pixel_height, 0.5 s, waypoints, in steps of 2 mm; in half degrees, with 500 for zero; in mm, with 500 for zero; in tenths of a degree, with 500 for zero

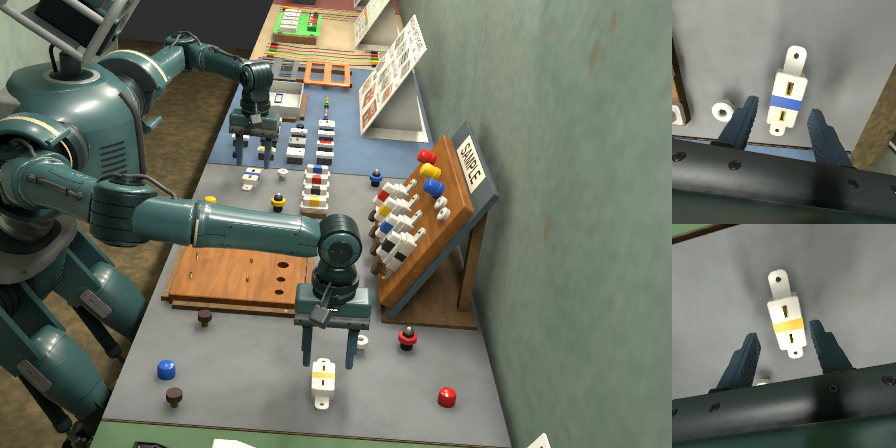R 48 739 968, 0 100 1, -100 0 1, 54. L -138 743 1714, 0 100 0, -99 0 12, 54. Base. Camera 1595, 4 46 89, 100 -8 0

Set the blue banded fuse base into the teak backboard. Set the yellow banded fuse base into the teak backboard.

R323374410500500500500 L251173409500501500500 B500500500
